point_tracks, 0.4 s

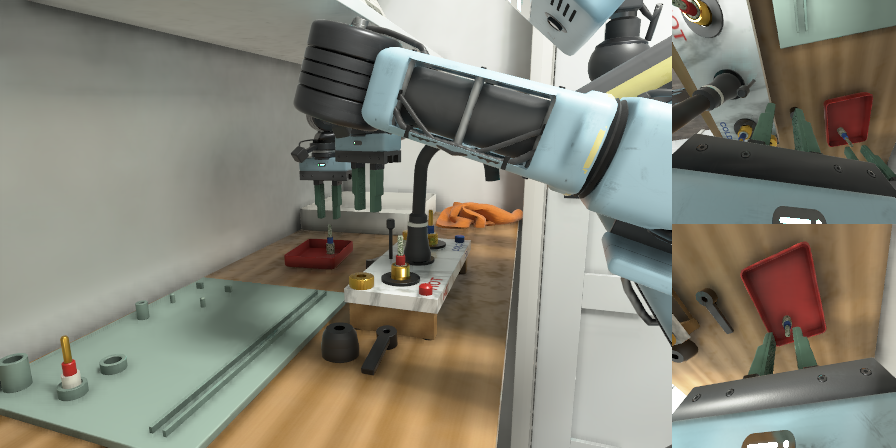R -15 -24 1011, 4 98 21, -90 -6 42, 26. L 56 -35 815, 2 98 20, -71 -13 69, 26. Base. Camera 287, -3 -98 -21
0: (325.6, 156.3, 0.985)
1: (337.5, 212.4, 1.001)
2: (318.6, 211.4, 1.020)
10: (366.1, 133.3, 0.790)
11: (357.2, 201.8, 0.831)
12: (376.9, 204.3, 0.799)
base: (0.000, 0.000, 0.000)

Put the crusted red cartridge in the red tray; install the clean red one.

0: (327.4, 150.8, 0.925)
1: (339.0, 210.9, 0.937)
2: (321.7, 209.0, 0.965)
10: (337.0, 136.4, 0.702)
11: (330.7, 212.2, 0.746)
12: (347.1, 216.5, 0.709)
